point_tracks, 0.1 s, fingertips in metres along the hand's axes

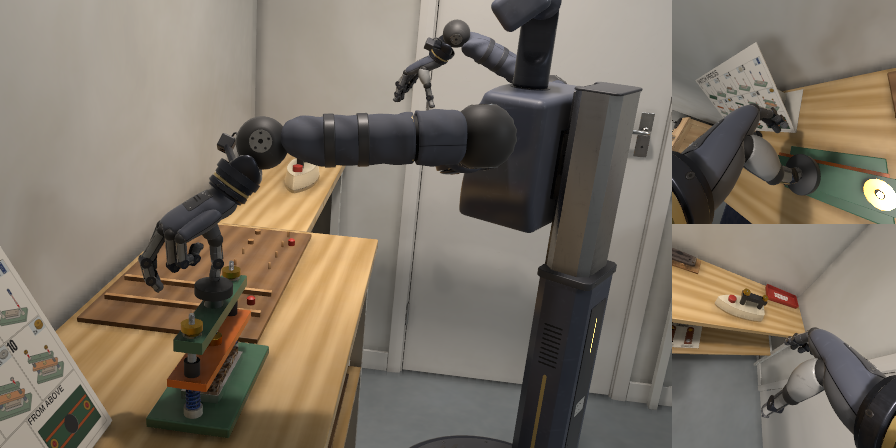R 221 -350 2046, -6 94 33, -77 -25 58, 96, tips 15 -12 123, 21 106 124, 4 106 125, -13 107 122, -28 104 102. L -216 75 1030, -7 93 35, 90 -9 44, 68, tips 14 -4 124, 24 -87 125, 6 -87 125, -10 -40 66, -22 -39 60. Base. Camera 621, 6 -94 -33
0: (417.1, 56.7, 2.006)
1: (430.3, 102.9, 2.012)
2: (396.2, 96.7, 2.080)
3 thumb: (0.015, -0.012, 0.123)
4 index: (0.021, 0.106, 0.124)
5 middle: (0.004, 0.106, 0.125)
6 ring: (-0.013, 0.107, 0.122)
7 little: (-0.028, 0.104, 0.102)
10: (184.1, 195.7, 0.988)
11: (213.8, 271.6, 1.049)
12: (153.1, 279.1, 1.011)
13 thumb: (0.014, -0.004, 0.124)
14 index: (0.024, -0.087, 0.125)
15 middle: (0.006, -0.087, 0.125)
16 ring: (-0.010, -0.040, 0.066)
17 little: (-0.022, -0.039, 0.060)
base: (0.000, 0.000, 0.000)

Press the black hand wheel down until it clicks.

0: (417.4, 57.4, 2.008)
1: (430.7, 103.6, 2.014)
2: (396.6, 97.3, 2.081)
10: (183.4, 209.0, 0.993)
11: (211.9, 284.1, 1.053)
12: (153.8, 291.5, 1.017)
13 thumb: (0.015, -0.008, 0.124)
16 ring: (-0.010, -0.041, 0.066)
17 little: (-0.021, -0.039, 0.059)
